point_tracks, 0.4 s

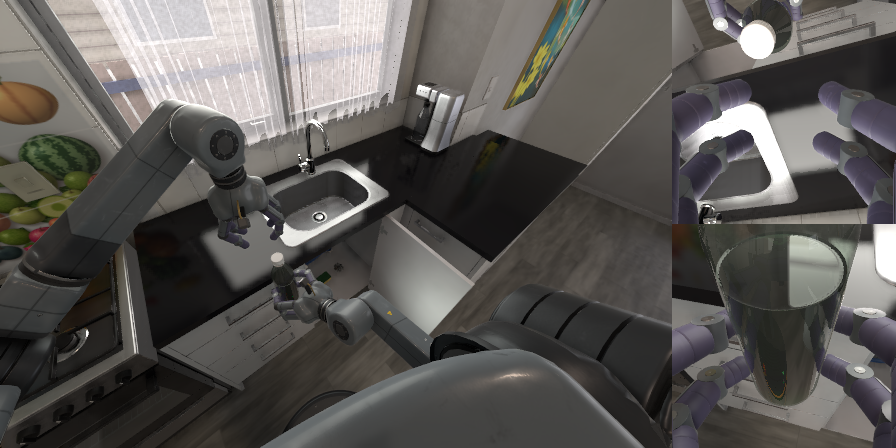R -152 205 710, -71 -8 70, 61 -57 55, 53, tips 22 -36 175, 22 36 175, -22 37 175, -22 -37 175. L -197 21 566, 0 59 81, -94 28 -20, 50, tips 22 35 176, 22 -34 176, -22 -34 176, -22 34 176. Camera 1606, 0 -69 -72
0: (310.8, 300.3, 0.625)
1: (278.2, 296.6, 0.690)
2: (295.0, 279.7, 0.729)
3: (0.022, -0.036, 0.175)
4: (0.022, 0.036, 0.175)
5: (-0.022, 0.037, 0.175)
6: (-0.022, -0.037, 0.175)
10: (240.6, 198.9, 0.469)
11: (242.5, 235.3, 0.559)
12: (270.6, 227.3, 0.573)
13: (0.022, 0.035, 0.176)
14: (0.022, -0.034, 0.176)
15: (-0.022, -0.034, 0.176)
16: (-0.022, 0.034, 0.176)

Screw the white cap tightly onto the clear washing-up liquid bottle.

0: (310.7, 300.4, 0.624)
1: (279.8, 294.9, 0.692)
2: (293.2, 281.4, 0.724)
3: (0.022, -0.014, 0.169)
4: (0.022, 0.005, 0.165)
5: (-0.022, 0.005, 0.165)
6: (-0.022, -0.005, 0.165)
10: (255.8, 200.5, 0.475)
11: (253.6, 241.8, 0.551)
12: (281.5, 232.4, 0.573)
